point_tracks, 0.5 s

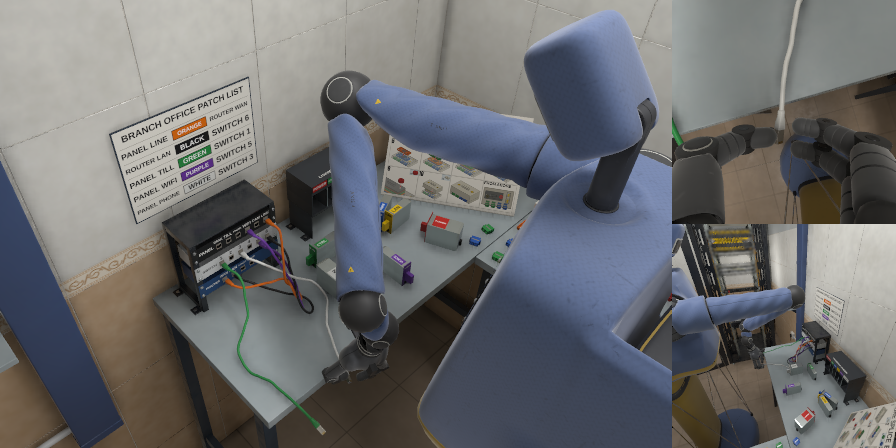R 34 357 1391, -21 56 80, 91 -20 37, 17, tips 0 -20 158, 15 19 160, -15 19 160. Base. Camera 1205, 1 -74 -67
0: (361.6, 354.4, 1.295)
1: (342.3, 375.7, 1.384)
2: (356.1, 371.2, 1.398)
3: (0.000, -0.020, 0.158)
4: (0.015, 0.019, 0.160)
5: (-0.015, 0.019, 0.160)
base: (0.000, 0.000, 0.000)

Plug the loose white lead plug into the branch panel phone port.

0: (364.1, 351.4, 1.293)
1: (342.5, 374.2, 1.379)
2: (356.7, 370.1, 1.394)
3: (0.000, -0.021, 0.159)
base: (0.000, 0.000, -0.001)
